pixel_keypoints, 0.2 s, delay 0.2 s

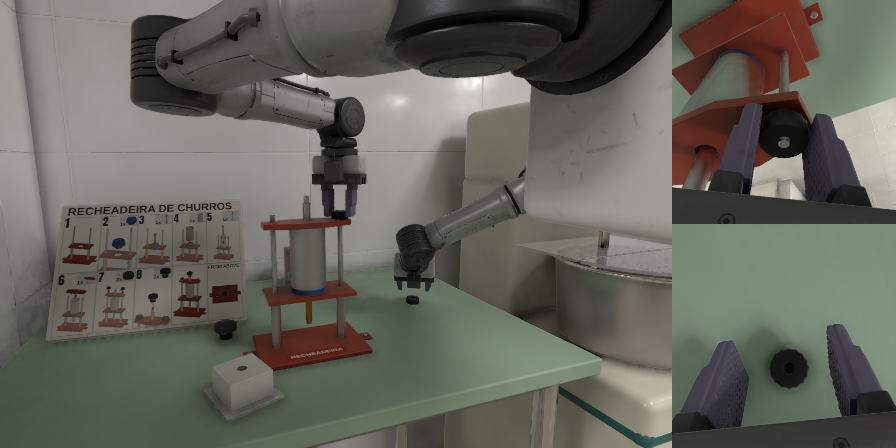R 201 151 1002, 15 59 79, 98 2 -19, 57. L 7 -27 755, 1 99 14, 96 3 -29, 32. Base. Camera 1174, -1 -99 -15

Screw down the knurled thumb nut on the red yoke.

R577549500 L502384501519478500488477500 B500500500
